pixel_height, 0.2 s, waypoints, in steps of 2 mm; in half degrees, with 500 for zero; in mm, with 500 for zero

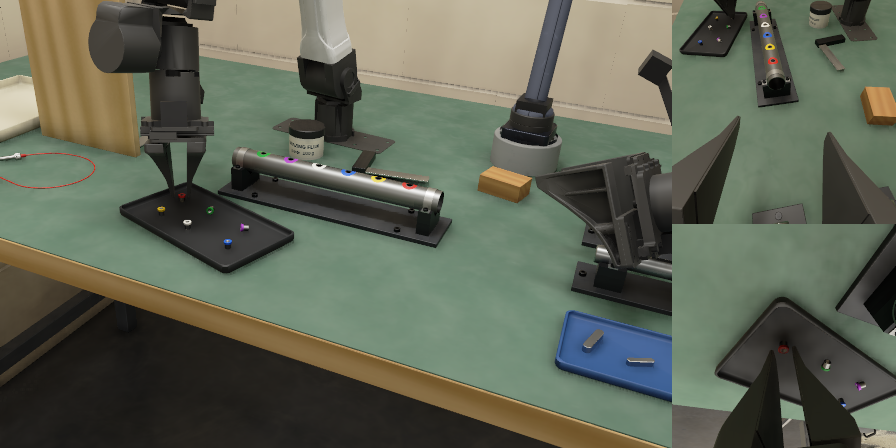R -180 366 759, 3 97 -26, 98 2 17, 16. L 253 280 649, -75 45 49, 62 19 76, 75. Camera 1189, 2 47 88, 100 -4 0

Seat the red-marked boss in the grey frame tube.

R180188411500500500501
